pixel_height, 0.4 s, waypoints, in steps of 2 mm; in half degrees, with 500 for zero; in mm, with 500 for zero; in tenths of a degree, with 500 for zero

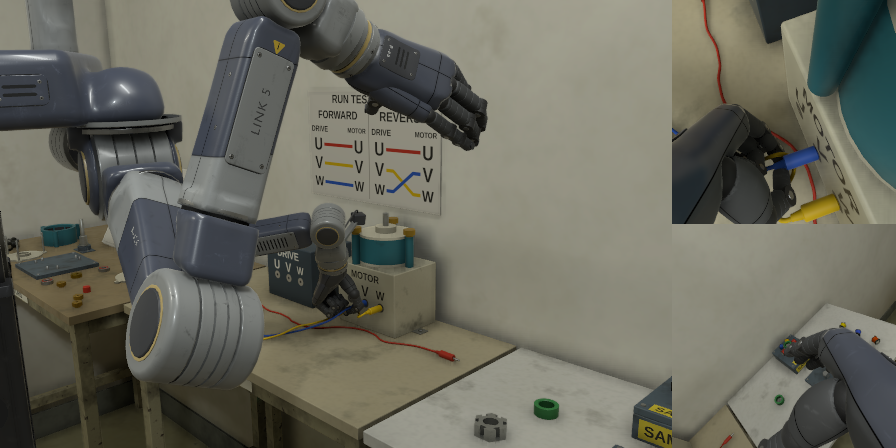R 96 47 757, 16 56 81, 96 12 -27, 96, tips 15 -12 123, 21 106 124, 4 106 125, -13 107 122, -28 104 102. L 28 499 1310, 55 84 -1, 62 -42 -66, 0, tips 17 -41 103, 20 -50 106, 7 -45 63, -10 -43 56, -22 -42 51. Base. Camera 1299, -1 22 97, 100 3 0

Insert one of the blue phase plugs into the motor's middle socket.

R423111626500500500500 L356312403501500498501t505479486i505520483m500500500r500501500l501500500 B500500500
